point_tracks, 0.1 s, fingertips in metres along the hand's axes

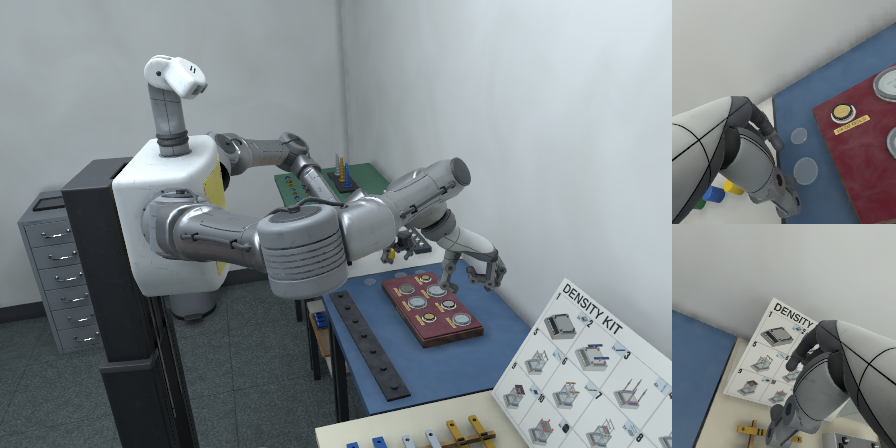R 257 125 1061, 7 91 40, 100 -4 -6, 30, tips 14 19 122, 16 83 123, 7 47 80, -11 43 71. L 190 111 1689, 8 91 41, -91 24 -34, 20, tips 15 -25 123, 17 -76 124, 7 -47 80, -11 -44 71. Base. Camera 851, -6 -91 -40
0: (472.2, 231.7, 1.012)
1: (456.9, 289.4, 1.062)
2: (483.4, 288.4, 1.059)
3 thumb: (0.014, 0.019, 0.122)
4 index: (0.016, 0.083, 0.123)
5 middle: (0.007, 0.047, 0.080)
6 ring: (-0.011, 0.043, 0.071)
10: (396.2, 223.7, 1.640)
11: (391.8, 261.5, 1.682)
12: (403.4, 258.0, 1.696)
13 thumb: (0.015, -0.025, 0.123)
14 index: (0.017, -0.076, 0.124)
15 middle: (0.007, -0.047, 0.080)
16 ring: (-0.011, -0.044, 0.071)
base: (0.000, 0.000, 0.000)

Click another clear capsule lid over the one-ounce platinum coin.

0: (472.0, 231.6, 1.012)
1: (456.6, 289.4, 1.062)
2: (483.4, 288.4, 1.059)
3 thumb: (0.014, 0.018, 0.122)
4 index: (0.016, 0.082, 0.123)
5 middle: (0.007, 0.047, 0.079)
10: (396.2, 225.2, 1.642)
11: (391.8, 262.9, 1.684)
12: (403.5, 259.4, 1.698)
14 index: (0.016, -0.076, 0.124)
